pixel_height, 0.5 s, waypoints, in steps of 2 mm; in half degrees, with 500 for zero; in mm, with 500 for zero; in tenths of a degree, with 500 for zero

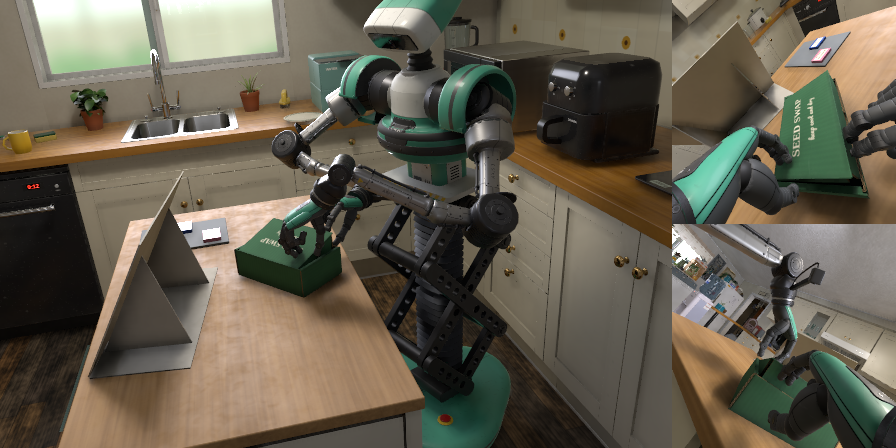R -59 583 1300, -45 69 -58, -43 -73 -53, 44, tips 15 19 124, 24 78 126, 6 78 126, -10 41 66, -21 39 59. L -112 559 1183, 2 100 1, 98 -2 -18, 31, tips 15 -22 124, 24 -64 124, 7 -71 125, -10 -40 66, -21 -39 60. Base. Camera 1516, -3 39 92, 100 8 0

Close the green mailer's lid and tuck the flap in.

R321212497534500474497t500500500i499497499m500496499r500500499l500500500 L314253469496500491503t500500500i501494502m500500500r500500500l500500500 B500500500
